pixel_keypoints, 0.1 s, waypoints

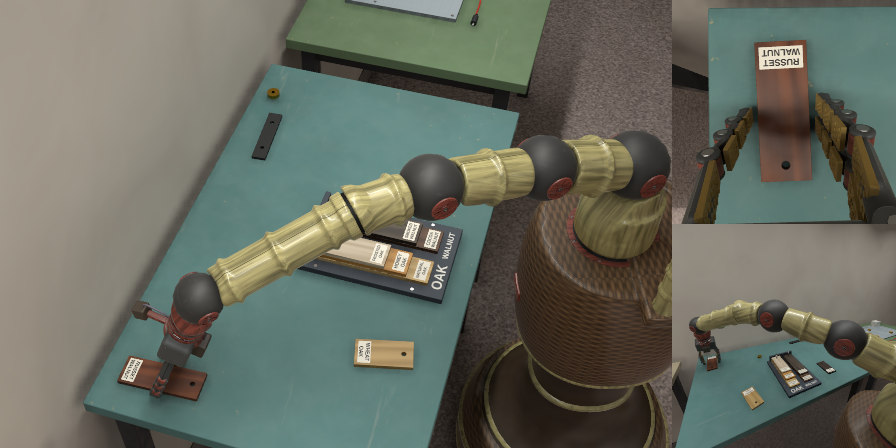R -311 269 1698, -33 54 77, 26 -73 63, 67. Base. Camera 1487, -1 -65 -76

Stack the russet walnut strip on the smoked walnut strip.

R343675501325733510334705492 B500500501
